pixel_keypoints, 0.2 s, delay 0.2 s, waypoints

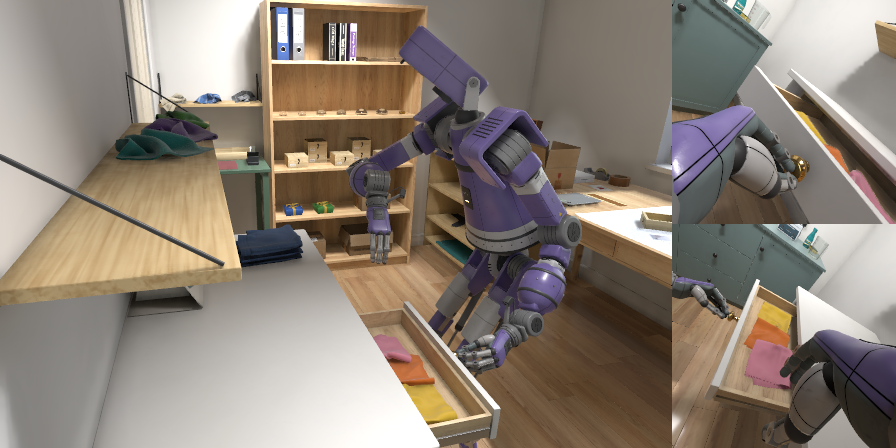R 134 90 1415, -2 94 34, 0 34 -94, 60, tips 15 9 124, 21 84 126, 4 84 125, -13 85 122. L 328 342 1249, -96 24 15, 7 -33 94, 3, tips 15 -37 125, 21 -54 125, 4 -55 125, -13 -57 122. Base. Camera 1460, 2 -94 -33

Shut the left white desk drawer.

R546486500543537497545551503t500500500i500500500m500500500r500500500 L654681491606690494608701488t500500500i502487503m500499500r500500500 B500499500
